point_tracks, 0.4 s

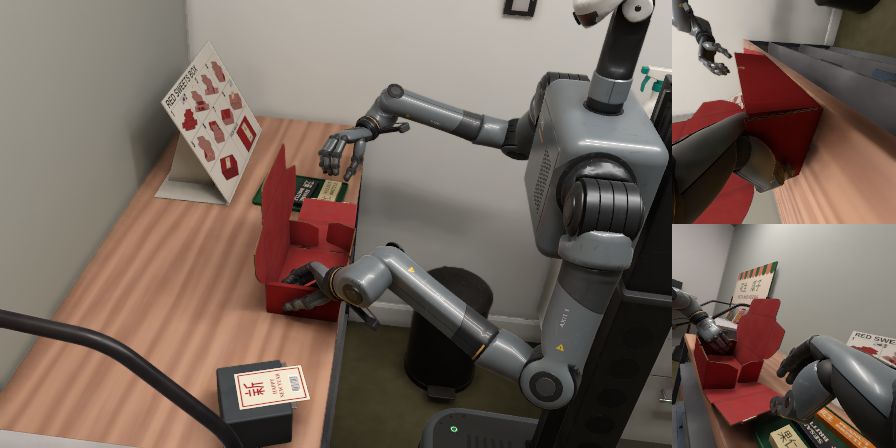R 12 -126 1643, -26 96 -11, -71 -27 -66, 28, tips 16 25 123, 26 69 125, 6 69 124, -15 70 121. L -90 158 1356, -81 48 33, -6 50 -87, 3, tips 16 -36 123, 24 -55 124, 6 -56 124, -13 -56 120. Base. Camera 931, 6 -82 -56
0: (352.7, 124.9, 1.655)
1: (346.8, 174.5, 1.658)
2: (333.1, 168.3, 1.627)
3: (0.016, 0.025, 0.123)
4: (0.026, 0.069, 0.125)
5: (0.006, 0.069, 0.124)
6: (-0.015, 0.070, 0.121)
10: (338.5, 274.1, 1.316)
11: (289.4, 304.9, 1.346)
12: (290.7, 298.0, 1.366)
13: (0.016, -0.036, 0.123)
14: (0.024, -0.055, 0.124)
15: (0.006, -0.056, 0.124)
16: (-0.013, -0.056, 0.120)
base: (0.000, 0.000, 0.000)

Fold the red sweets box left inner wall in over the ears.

0: (358.3, 129.4, 1.664)
1: (348.2, 177.9, 1.682)
2: (337.6, 172.9, 1.642)
3: (0.016, 0.024, 0.123)
4: (0.025, 0.069, 0.124)
5: (0.006, 0.068, 0.124)
10: (338.5, 276.1, 1.320)
11: (289.7, 306.6, 1.351)
12: (290.9, 300.7, 1.368)
13: (0.023, -0.073, 0.103)
14: (0.022, -0.036, 0.115)
15: (0.006, -0.044, 0.119)
16: (-0.013, -0.052, 0.118)
